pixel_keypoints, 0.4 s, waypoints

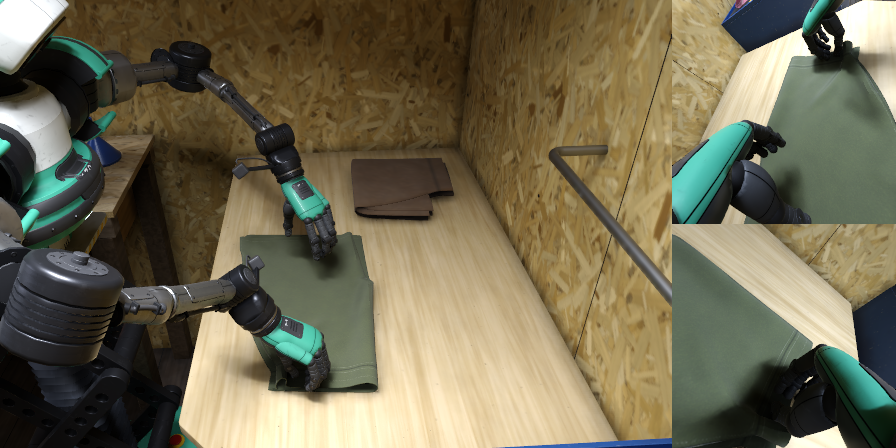R -60 259 981, -3 84 54, 100 4 -1, 9, tips 16 36 123, 21 59 125, 4 61 125, -12 61 121, -27 63 109. L -69 39 1183, -3 81 59, -67 -45 59, 85, tips 15 3 125, 21 -97 126, 4 -97 126, -12 -97 122, -28 -98 106. Base. Camera 773, -2 -84 -54

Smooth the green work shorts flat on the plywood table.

R465647502460721502471722502t501508498i500496499m500498500r500494500l500494500 L466455500450508501484545498t500500500m500500500r500500500l500500500
